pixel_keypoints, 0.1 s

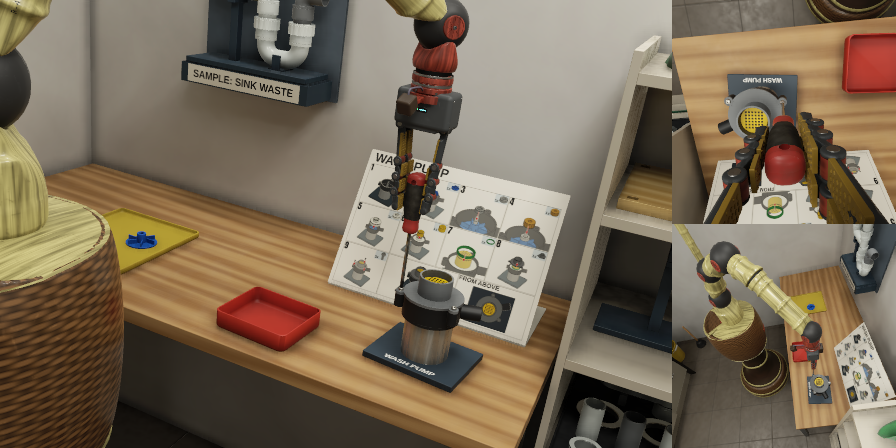R 127 -42 1190, -11 93 35, -87 -27 42, 30. Base. Camera 666, 11 -93 -36

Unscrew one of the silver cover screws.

R586357499587466509563463489 B500500500
